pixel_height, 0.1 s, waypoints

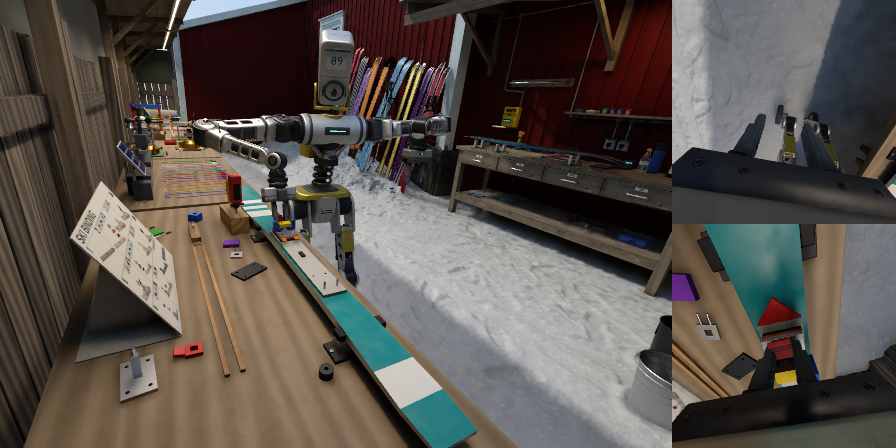R -169 408 1058, 10 97 -20, 88 0 47, 23. L 327 281 1275, 0 100 0, -90 0 -45, 50. Base. Camera 515, 2 36 93, 100 -6 0

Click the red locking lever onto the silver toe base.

R280223097503501501477 L413179234500500500500 B501500500
